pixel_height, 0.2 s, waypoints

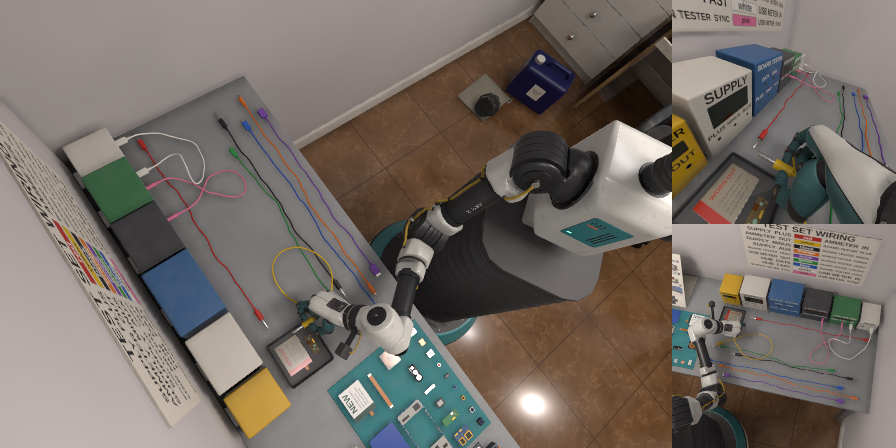R 125 1049 77, -31 91 -28, -67 0 75, 3, tips 19 34 106, 20 58 108, 7 46 62, -10 44 55, -22 42 50. Base. Camera 1118, 18 94 30, 98 -18 0

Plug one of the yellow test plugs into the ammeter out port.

R306328064500501501497t501506497i501492496m500500500r500499501l500500500 B500500500
